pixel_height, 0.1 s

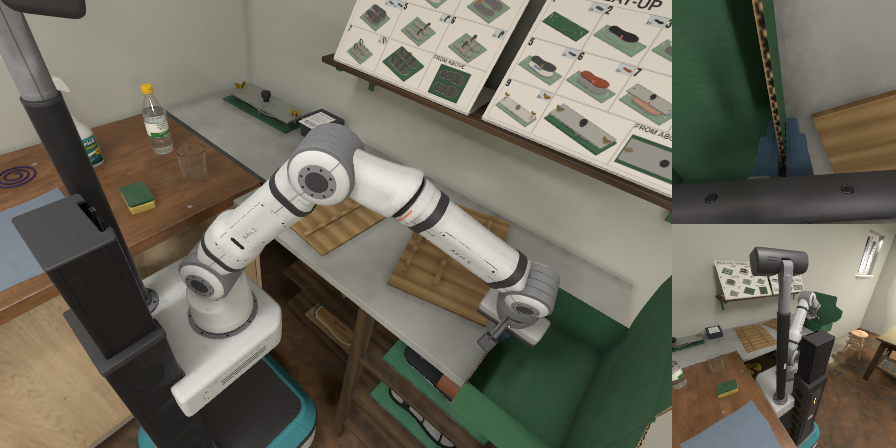R 396 655 412, 24 94 24, -72 1 69, 3. Base. Camera 711, 6 68 73, 100 -8 0

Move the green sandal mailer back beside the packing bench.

R501330059500500500497 B500500500
